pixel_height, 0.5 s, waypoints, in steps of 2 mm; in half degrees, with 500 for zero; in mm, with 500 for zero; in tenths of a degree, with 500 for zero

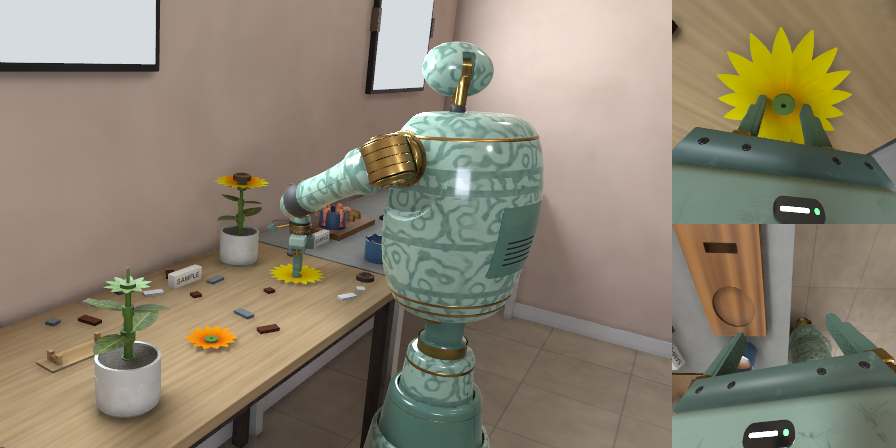R 421 522 2173, 0 100 0, 97 0 -26, 110. L -60 687 1848, 0 100 0, 7 0 100, 47. Base. Camera 1508, 2 28 96, 100 -9 0

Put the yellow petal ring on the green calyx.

R443204493 L296271409500500500479 B500500500
